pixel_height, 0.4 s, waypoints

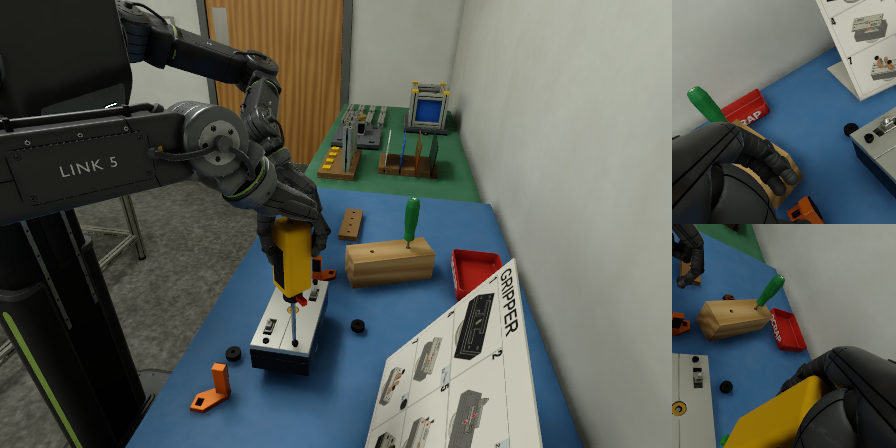R -55 305 438, 1 100 -2, 81 0 58, 36, tips 10 14 104, 17 62 105, 3 63 105, -11 64 102, -23 58 92. L -67 412 698, -4 97 -25, -99 0 15, 28, tips 13 -19 105, 20 -59 105, 5 -59 106, -8 -34 56, -18 -33 50. Base. Camera 570, 1 51 86, 100 -3 0

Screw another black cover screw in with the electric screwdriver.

R289254255500500500485t503532489i500484496m501490497r501494499l500500500 L297219158500500500501t500500500i500500500m500500500r500500499l500500500 B500500500
